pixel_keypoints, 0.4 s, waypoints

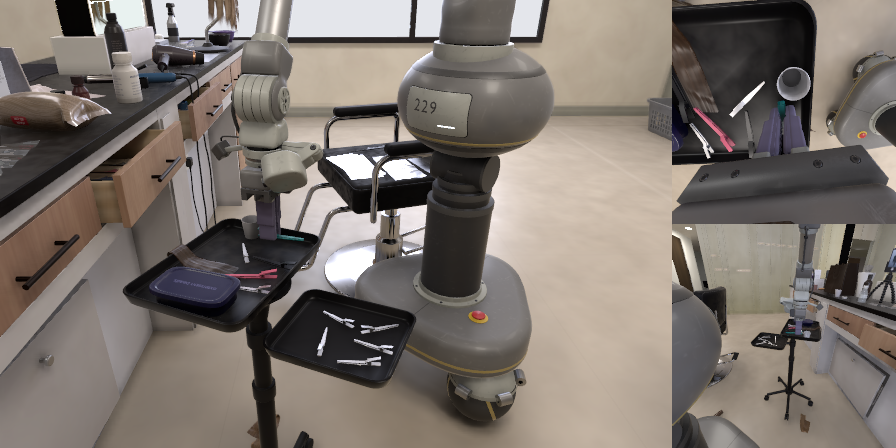R -114 11 822, 0 90 44, 27 -43 86, 8. Camera 993, 0 -90 -44

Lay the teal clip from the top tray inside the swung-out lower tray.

R427374478429482481435473476
